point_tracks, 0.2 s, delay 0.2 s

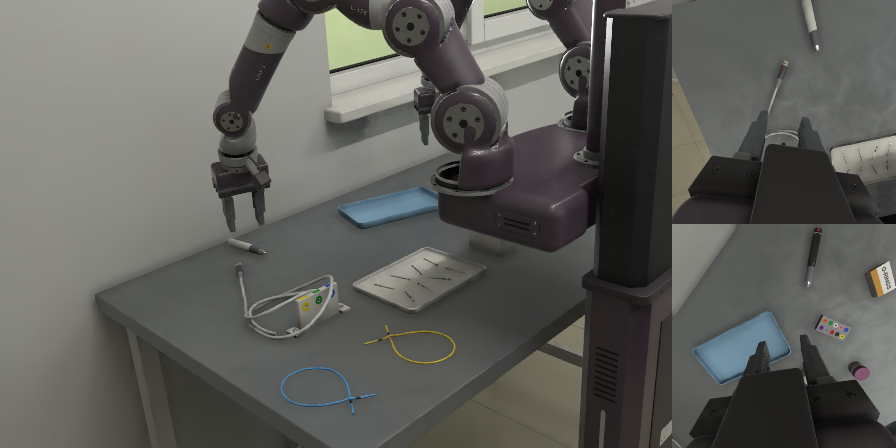R 239 -207 1770, 8 84 53, 98 -15 10, 45. L -170 -8 1396, 2 82 58, 93 -23 29, 45. Base. Camera 655, -8 -92 -38
0: (435.1, 88.6, 1.706)
1: (422.1, 137.9, 1.767)
2: (448.6, 134.1, 1.773)
10: (238.2, 163.5, 1.327)
11: (260.8, 214.8, 1.405)
12: (227.6, 222.7, 1.386)
base: (0.000, 0.000, 0.000)

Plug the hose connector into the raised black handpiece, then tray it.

0: (446.7, 100.7, 1.781)
1: (434.2, 144.8, 1.854)
2: (460.6, 143.1, 1.848)
10: (229.6, 179.4, 1.356)
11: (252.8, 226.3, 1.440)
12: (219.5, 232.3, 1.428)
